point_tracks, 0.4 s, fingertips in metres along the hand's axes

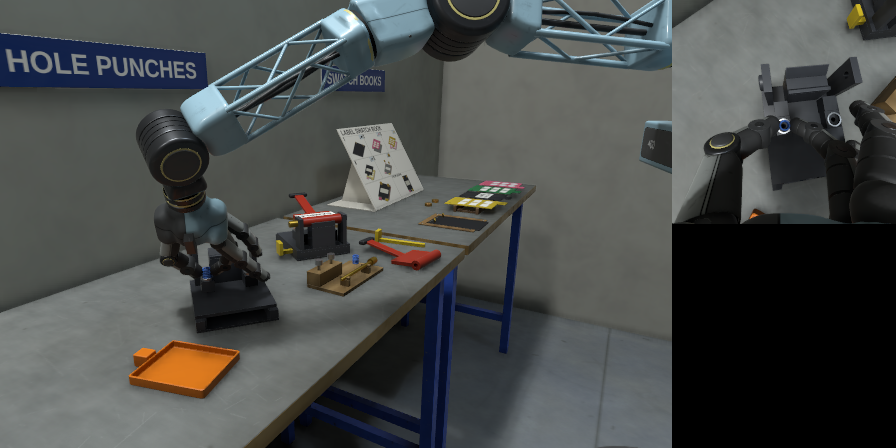R -239 79 845, -5 67 74, 98 -10 15, 11, tips 0 -17 176, 30 94 176, 0 17 178, -30 103 173. Base. Camera 378, -1 -96 -26
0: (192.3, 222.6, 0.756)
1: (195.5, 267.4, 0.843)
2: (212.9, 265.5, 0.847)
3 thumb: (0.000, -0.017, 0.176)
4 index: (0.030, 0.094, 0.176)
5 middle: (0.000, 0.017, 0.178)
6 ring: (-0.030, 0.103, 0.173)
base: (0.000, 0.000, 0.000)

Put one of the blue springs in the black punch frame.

0: (192.9, 221.8, 0.755)
1: (194.4, 266.8, 0.842)
2: (214.1, 264.6, 0.847)
3 thumb: (0.000, -0.021, 0.176)
4 index: (0.030, 0.097, 0.175)
5 middle: (0.000, 0.020, 0.178)
